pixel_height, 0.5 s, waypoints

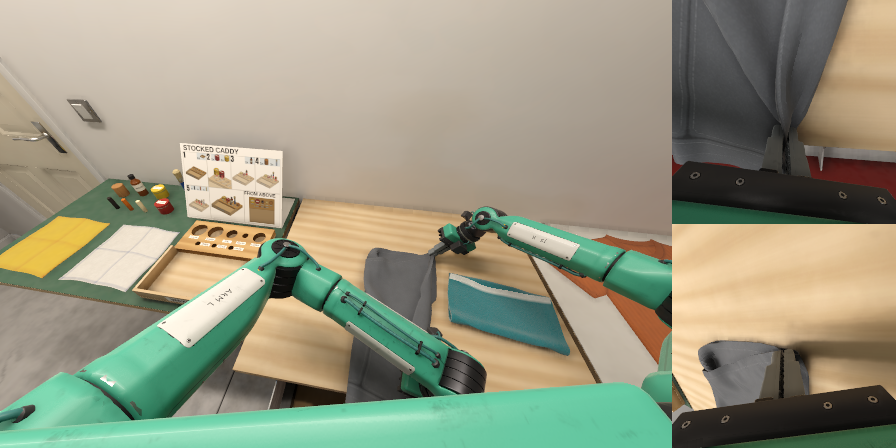R 342 636 481, -50 86 9, 85 50 -16, 2. L 174 649 84, -12 99 5, 93 13 -33, 5. Base. Camera 819, 0 71 70, 100 0 0

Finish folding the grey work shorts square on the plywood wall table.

R432252183500500500501 L412392169500500501497 B500500500
